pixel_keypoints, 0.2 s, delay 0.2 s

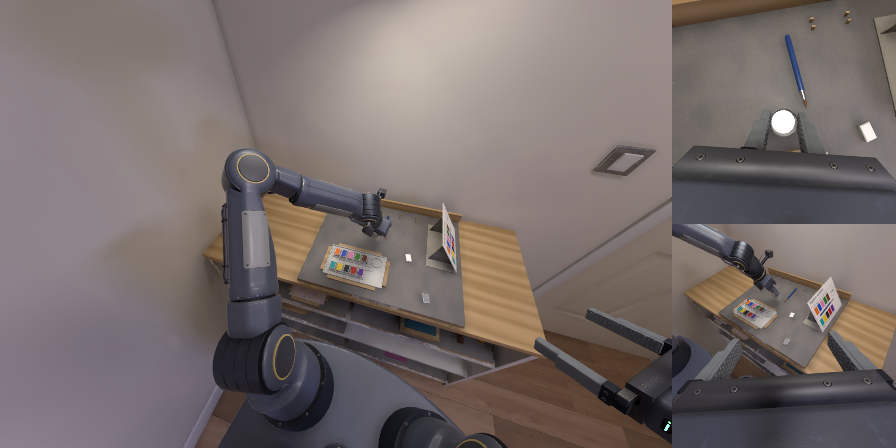R 364 166 344, -32 -27 91, 93 -28 25, 110. L 144 21 818, 25 28 93, 84 42 -36, 33. Base. Camera 715, 0 -66 -75

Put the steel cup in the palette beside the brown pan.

R869781499 L536527442546544445536535446 B500500500
